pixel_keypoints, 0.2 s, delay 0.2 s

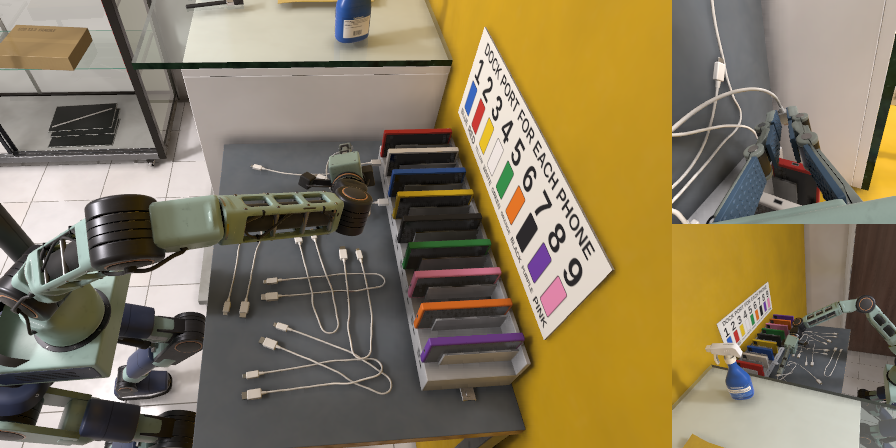R 24 -159 1026, 0 -49 87, -19 -86 -48, 11. Base. Camera 802, 4 -61 -79

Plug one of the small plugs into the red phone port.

R504439529518396504518385504 B500500500
